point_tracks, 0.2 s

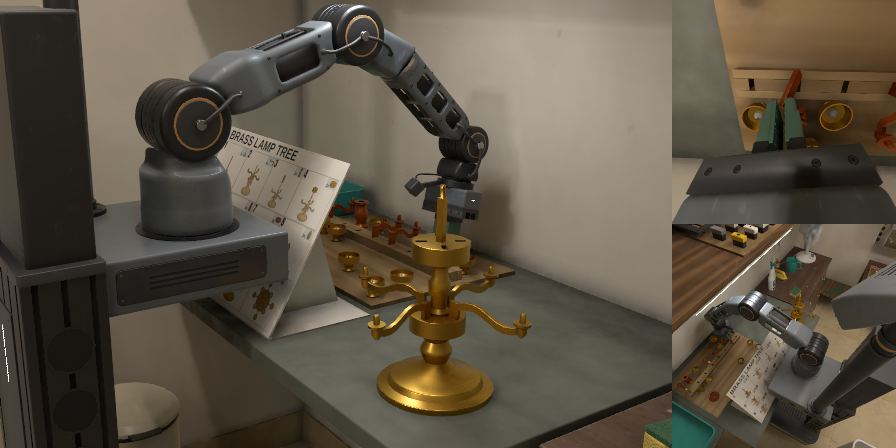R 206 31 1577, -18 98 12, -70 -21 69, 7. Base. Camera 533, 1 -96 -28
0: (455.5, 177.6, 1.563)
1: (448.9, 241.1, 1.568)
2: (437.7, 237.9, 1.586)
base: (0.000, 0.000, 0.000)

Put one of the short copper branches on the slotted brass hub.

0: (454.0, 180.6, 1.564)
1: (446.0, 243.7, 1.571)
2: (437.8, 241.4, 1.585)
